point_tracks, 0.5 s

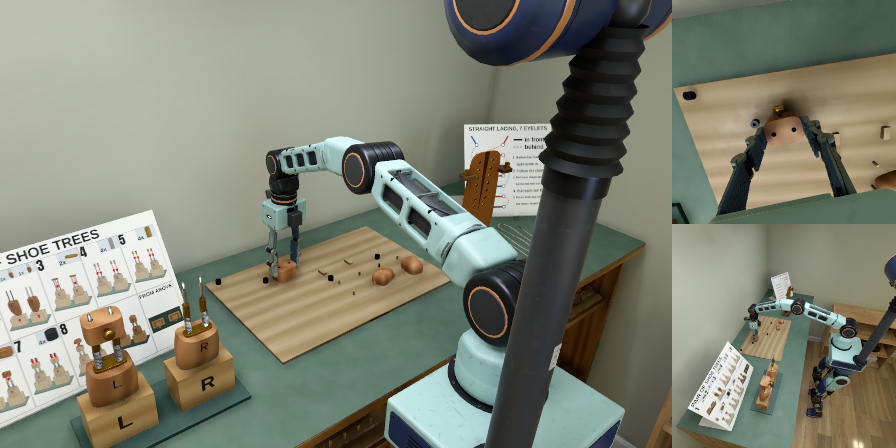R -134 103 1423, -4 89 46, 70 -30 64, 58. Base. Camera 811, 3 -88 -47
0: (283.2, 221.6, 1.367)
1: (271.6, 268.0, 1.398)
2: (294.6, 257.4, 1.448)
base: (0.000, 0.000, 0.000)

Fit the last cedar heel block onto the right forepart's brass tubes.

0: (276.7, 197.9, 1.294)
1: (268.1, 247.8, 1.323)
2: (285.9, 237.0, 1.375)
